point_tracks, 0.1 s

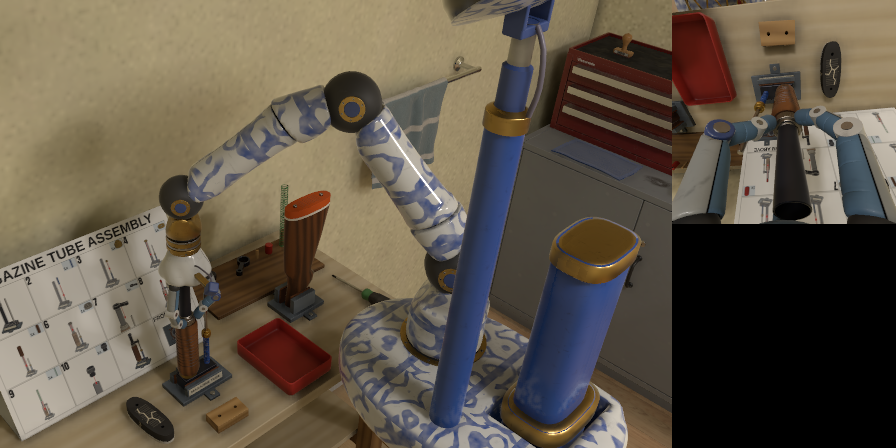R -276 166 1381, -7 84 54, -98 3 -18, 25, tips 0 -18 143, 23 9 144, -17 10 144. Base. Camera 1095, 7 -84 -54
0: (183.6, 260.0, 1.317)
1: (198.4, 312.0, 1.386)
2: (173.5, 313.4, 1.377)
3: (0.000, -0.018, 0.143)
4: (0.023, 0.009, 0.144)
5: (-0.017, 0.010, 0.144)
base: (0.000, 0.000, 0.000)

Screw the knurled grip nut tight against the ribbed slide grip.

0: (183.1, 260.1, 1.315)
1: (194.3, 312.4, 1.383)
2: (177.3, 313.3, 1.377)
3: (0.000, -0.005, 0.137)
4: (0.001, 0.000, 0.133)
5: (0.001, -0.001, 0.133)
